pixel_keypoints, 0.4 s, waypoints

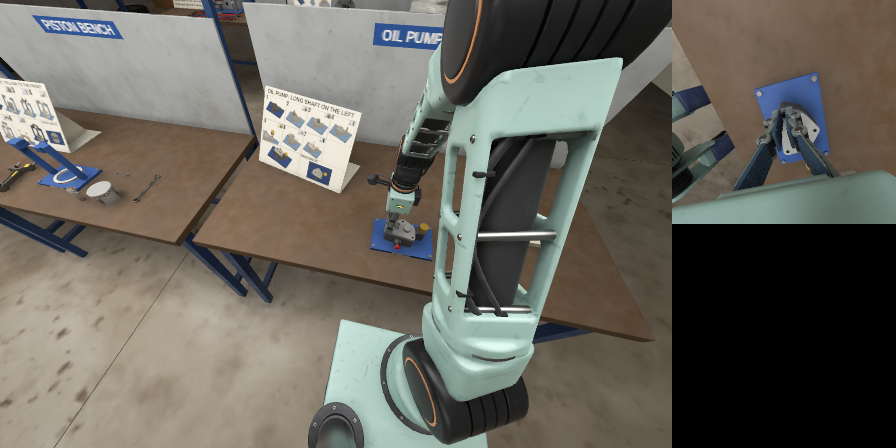R 171 6 717, 0 58 82, 22 -79 56, 8. Base. Camera 672, 0 -58 -82

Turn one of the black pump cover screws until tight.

R560464500551510495552493505 B500500500
